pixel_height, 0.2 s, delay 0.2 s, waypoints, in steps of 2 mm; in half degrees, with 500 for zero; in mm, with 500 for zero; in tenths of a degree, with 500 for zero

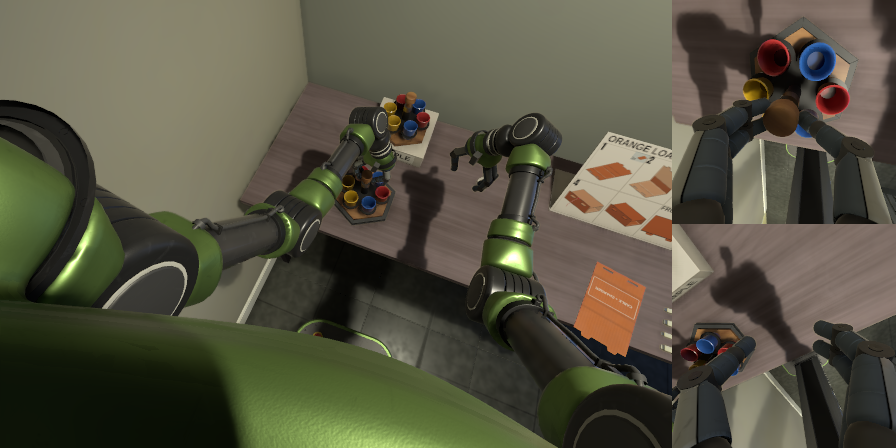R 359 754 466, 2 100 -1, 70 -2 -71, 63, tips 0 -40 145, 12 40 147, -12 39 147. L 97 851 523, -20 98 9, 89 22 -40, 28, tips 0 23 145, 12 -23 147, -12 -22 146. Base. Camera 1816, 0 92 39, 100 0 0

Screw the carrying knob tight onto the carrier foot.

R466175531500500500501t500500500i500501499m500500500 L367175483499619499485t500490497i500507498m500505499 B500500500
